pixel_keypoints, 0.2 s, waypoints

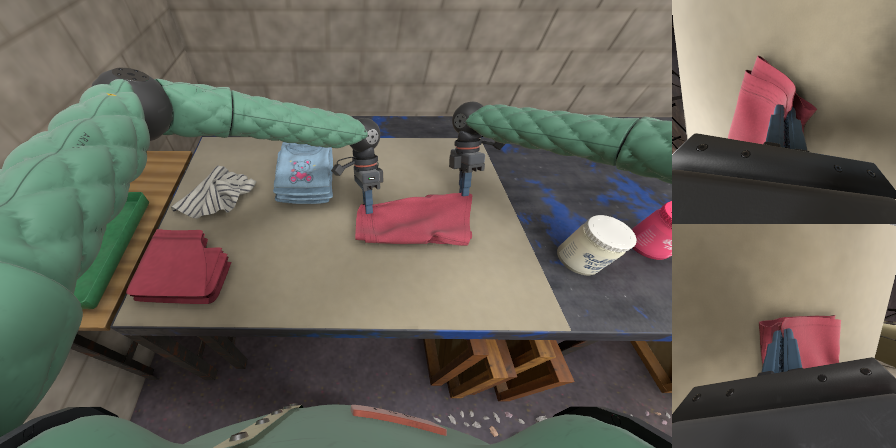R 387 -98 888, 11 91 40, 12 39 -91, 3. L 95 -45 861, 11 90 41, -16 -39 90, 3. Base. Head 0 52. Camera 1520, 0 -61 -79

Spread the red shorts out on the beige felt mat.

R633385470626445481632449471 L530414477530471489533478480 B500500500
